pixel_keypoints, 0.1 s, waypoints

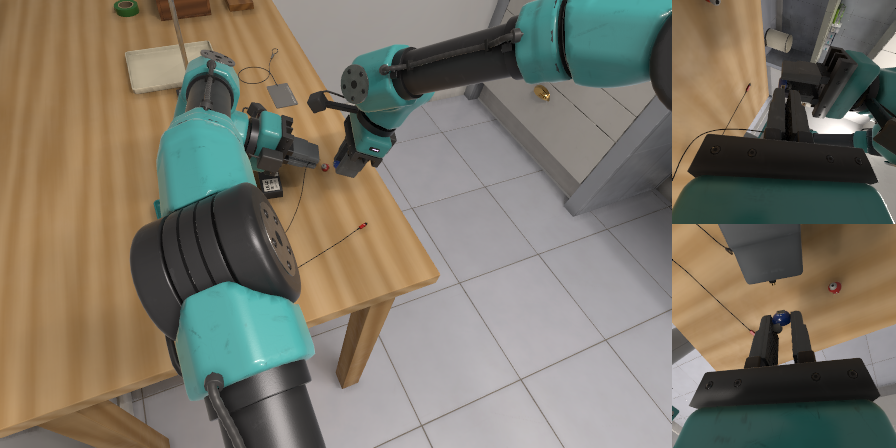R 19 -109 747, -43 56 70, -10 -81 58, 18. L -45 -121 726, 89 18 41, 44 -55 -71, 4. Camera 633, 8 -58 -81

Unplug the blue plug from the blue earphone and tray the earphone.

R543336500511419503508400497 L407369501476390500471403500
